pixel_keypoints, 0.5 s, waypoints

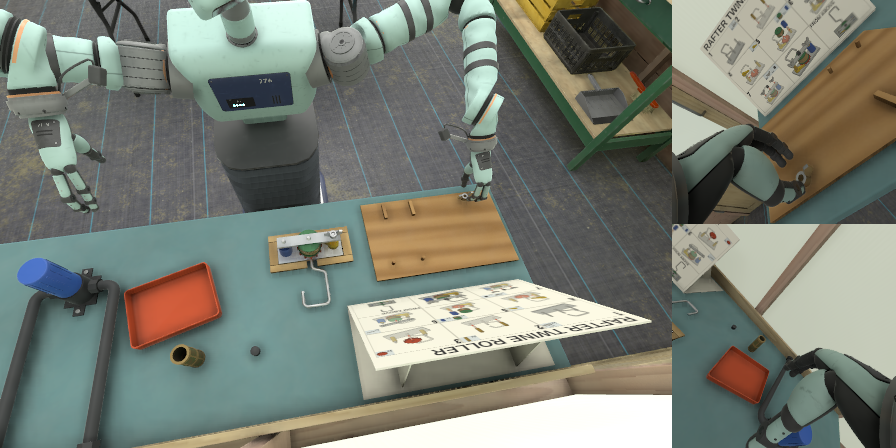R -403 -71 537, -2 46 89, 16 88 -46, 81, tips 13 -10 103, 18 89 104, 3 90 105. L 338 -86 818, -2 47 88, -31 -84 44, 28, tips 12 -19 104, 20 -60 105, 5 -60 105. Base. Camera 1545, 2 -47 -88

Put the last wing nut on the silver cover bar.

R203358500 L646413532623447525631465530t500501500i500500500m500500500 B500500500
